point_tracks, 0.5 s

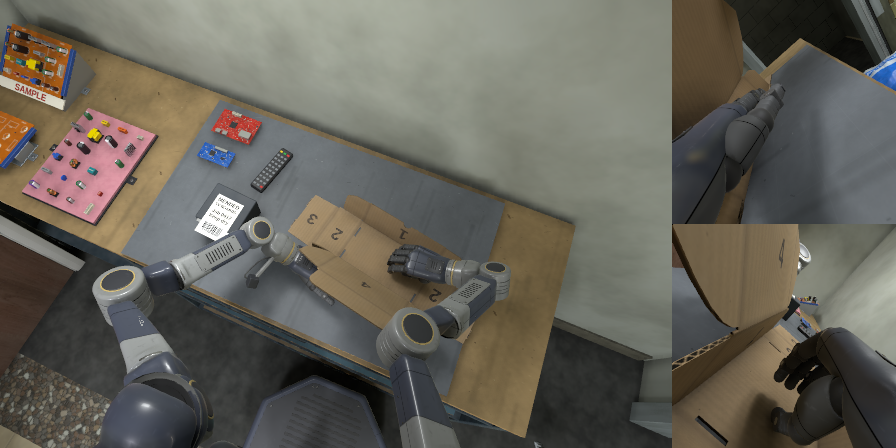R 157 121 1086, -47 16 87, -82 -45 -36, 24, tips 8 25 123, 21 65 125, 4 65 125, -12 65 122, -28 67 109. L -27 160 1096, 33 48 81, -85 -24 48, 30, tips 56 -104 74, 27 -144 97, 4 -154 102, -18 -145 97, -35 -122 87. Base. Camera 1949, 0 -38 -93
0: (428.1, 267.7, 0.981)
1: (403.7, 274.3, 1.094)
2: (390.3, 267.2, 1.078)
3: (0.008, 0.025, 0.123)
4: (0.021, 0.065, 0.125)
5: (0.004, 0.065, 0.125)
6: (-0.012, 0.065, 0.122)
7: (-0.028, 0.067, 0.109)
10: (306.7, 266.8, 0.998)
11: (316.5, 282.7, 1.108)
12: (332.7, 288.6, 1.084)
13: (0.056, -0.104, 0.074)
14: (0.027, -0.144, 0.097)
15: (0.004, -0.154, 0.102)
16: (-0.018, -0.145, 0.097)
17: (-0.035, -0.122, 0.087)
base: (0.000, 0.000, 0.000)

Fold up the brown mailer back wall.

0: (427.2, 270.0, 0.992)
1: (405.1, 278.4, 1.106)
2: (387.3, 268.8, 1.085)
3: (0.028, 0.011, 0.125)
5: (0.004, 0.065, 0.126)
6: (-0.012, 0.066, 0.122)
10: (292.6, 280.2, 0.984)
11: (303.2, 295.2, 1.093)
12: (319.5, 301.2, 1.070)
14: (0.026, -0.144, 0.097)
15: (0.004, -0.153, 0.103)
17: (-0.046, -0.123, 0.083)
base: (0.000, 0.000, -0.001)
